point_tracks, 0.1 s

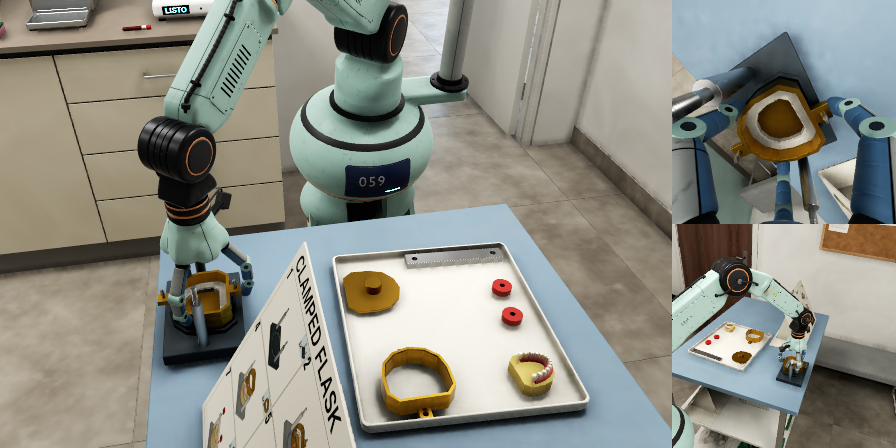R -200 106 928, 1 80 60, 65 45 -61, 97, tips 0 -57 147, 52 29 147, -46 26 146. Base. Camera 693, -1 -81 -59
0: (191.9, 229.7, 0.856)
1: (184.5, 273.0, 0.963)
2: (224.3, 312.9, 0.892)
3: (0.000, -0.057, 0.147)
4: (0.052, 0.029, 0.147)
5: (-0.046, 0.026, 0.146)
base: (0.000, 0.000, 0.000)

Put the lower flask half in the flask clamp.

0: (192.7, 231.6, 0.859)
1: (187.6, 276.9, 0.962)
2: (222.3, 311.8, 0.899)
3: (0.000, -0.029, 0.143)
4: (0.015, 0.009, 0.141)
5: (-0.010, 0.005, 0.135)
